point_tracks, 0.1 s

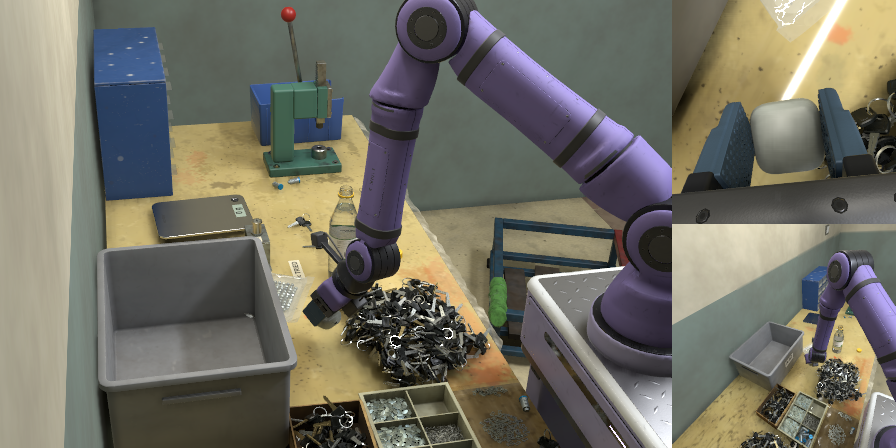R -25 157 1717, -47 52 71, 63 -37 68, 47. Camera 1060, 3 -87 -49
0: (352.7, 276.4, 1.631)
1: (310.1, 315.4, 1.694)
2: (333.0, 299.7, 1.740)

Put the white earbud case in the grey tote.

0: (353.2, 264.7, 1.619)
1: (311.9, 303.1, 1.685)
2: (331.6, 289.9, 1.724)
